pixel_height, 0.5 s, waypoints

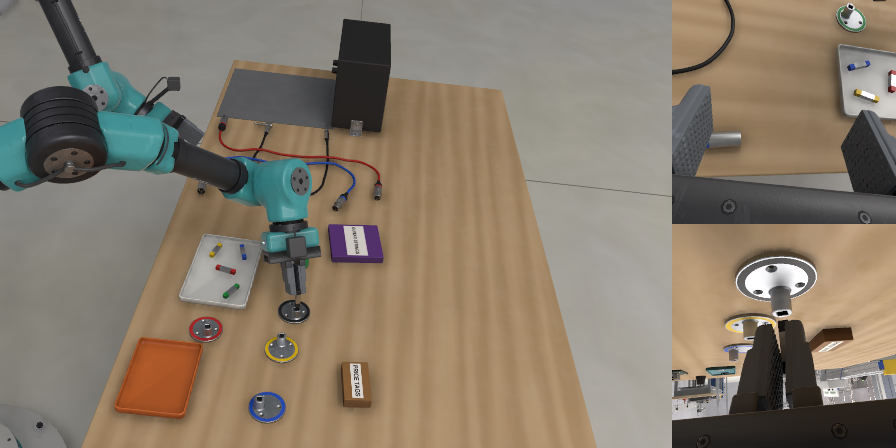R 10 889 941, 18 82 -55, 95 1 32, 7. L -231 814 1252, 84 51 -19, -19 -5 -98, 94. Camera 949, 6 62 79, 100 -9 0

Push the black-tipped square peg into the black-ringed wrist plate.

R293291047500500500493
